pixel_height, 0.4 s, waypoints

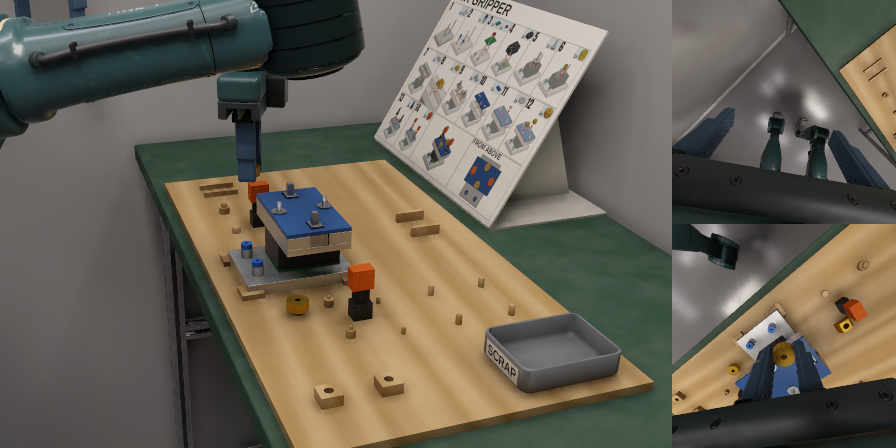R -97 352 973, 0 100 0, 9 0 100, 23. L -402 229 1250, 0 100 0, 82 0 -57, 110. Base. Camera 484, 1 40 92, 100 -1 0

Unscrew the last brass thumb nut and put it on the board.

R235178110501595500492 L049015255 B500500500
